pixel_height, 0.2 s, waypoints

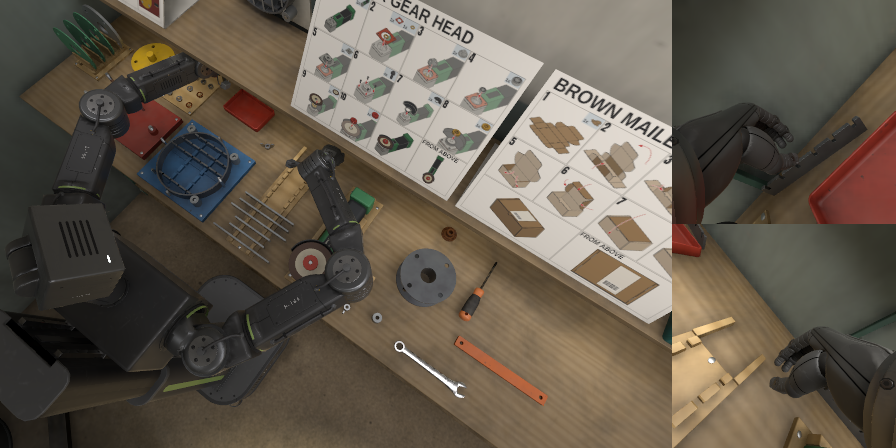R -9 950 533, 2 100 4, 37 -5 93, 15, tips 12 25 105, 20 53 106, 5 53 106, -8 34 56, -18 33 50. L -263 949 866, 19 97 18, -71 26 -65, 15, tips 13 -26 105, 20 -53 105, 5 -53 105, -9 -34 56, -18 -33 50. Base. Camera 1013, 2 94 34, 100 -2 0

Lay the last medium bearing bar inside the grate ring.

R351168060502509499501t500500500i500500500r500500499l500500500 L251075064500500500499t500500500i500500500m500500500r500500499l500500500 B500500500
